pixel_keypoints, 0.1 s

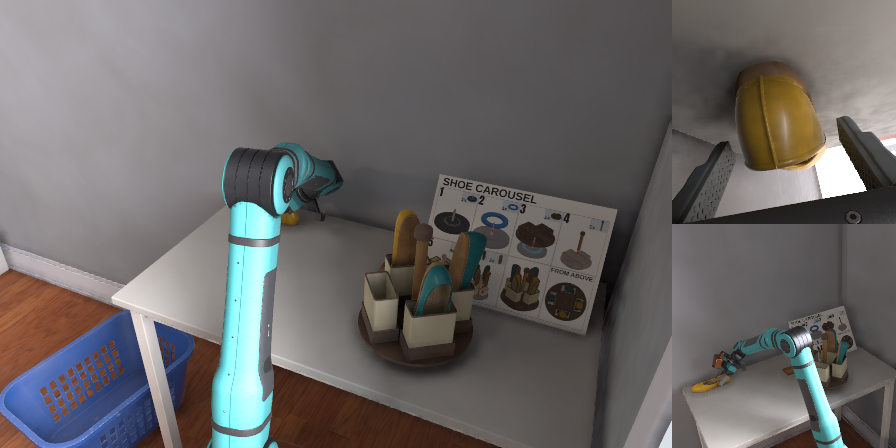R -170 -40 1737, -63 40 67, -49 46 -74, 84. Camera 925, 0 -85 -53

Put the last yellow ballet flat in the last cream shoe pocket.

R466457503453471503434494503
